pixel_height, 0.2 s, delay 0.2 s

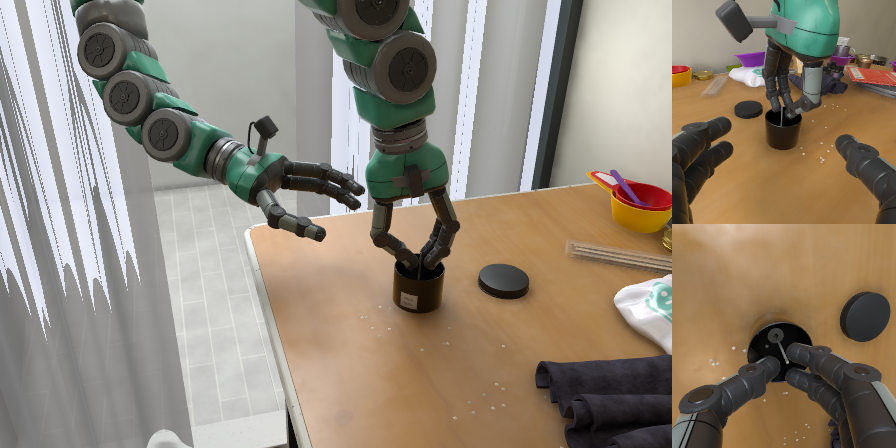R 104 422 665, 20 98 -1, 97 -20 17, 4, tips 0 -12 145, 12 10 147, -12 9 146. L -1 394 720, 87 24 -42, -44 1 -90, 88, tips 0 53 145, 12 -52 147, -12 -52 147. Camera 492, 0 50 87, 100 0 0

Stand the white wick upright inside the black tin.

R419251074500500500507t500497501i500504500m500505501 L333211098500500500501t500501500i500500500m500500500
